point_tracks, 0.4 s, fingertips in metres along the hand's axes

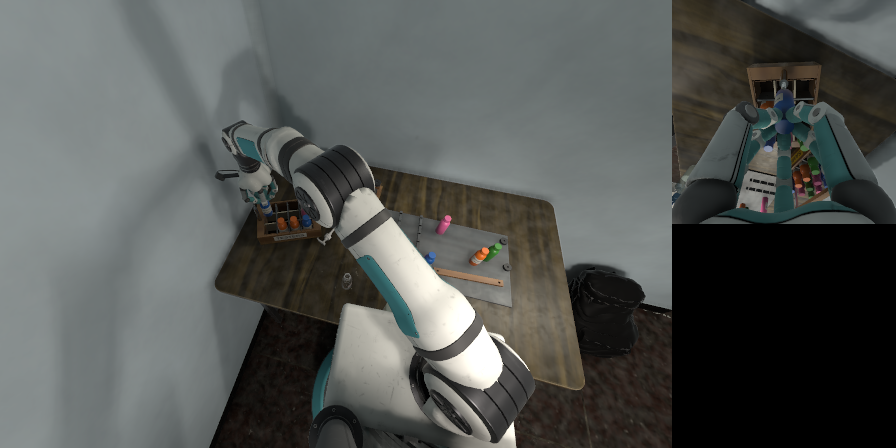R -246 -88 908, 0 52 85, 73 -58 36, 18, tips 0 -17 146, 17 -5 146, 10 14 146, -10 14 146, -15 -5 146. Base. Camera 923, 0 -52 -86
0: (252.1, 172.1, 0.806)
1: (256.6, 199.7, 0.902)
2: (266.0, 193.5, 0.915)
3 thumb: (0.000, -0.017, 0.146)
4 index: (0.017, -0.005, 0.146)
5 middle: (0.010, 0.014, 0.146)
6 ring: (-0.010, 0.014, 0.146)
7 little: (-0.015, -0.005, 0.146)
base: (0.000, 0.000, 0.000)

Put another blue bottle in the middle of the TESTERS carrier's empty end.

0: (257.5, 186.7, 0.865)
1: (263.0, 209.8, 0.964)
2: (268.3, 206.2, 0.972)
3 thumb: (0.000, -0.005, 0.140)
4 index: (0.000, 0.001, 0.135)
5 middle: (0.000, 0.000, 0.136)
6 ring: (0.000, 0.000, 0.136)
7 little: (0.001, -0.001, 0.137)
